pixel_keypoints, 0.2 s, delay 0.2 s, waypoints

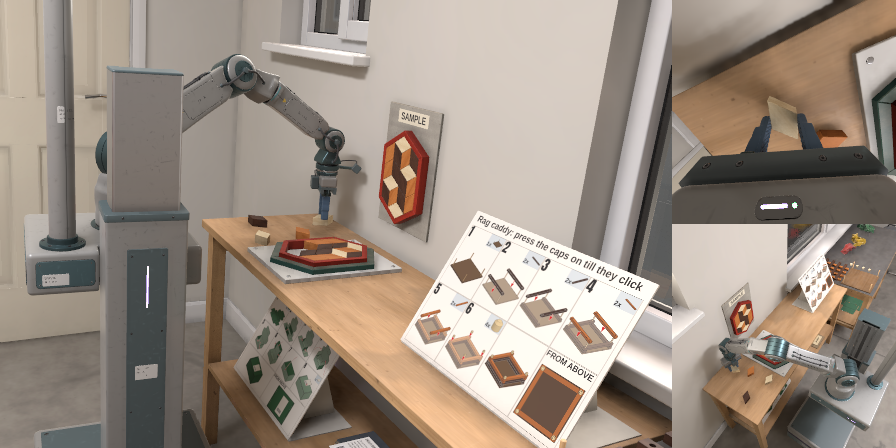R -38 -31 2056, -9 96 28, 17 29 -94, 38. Base. Camera 585, 9 -96 -27

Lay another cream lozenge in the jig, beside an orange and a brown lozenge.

R489412475482469473489475479 B501500500
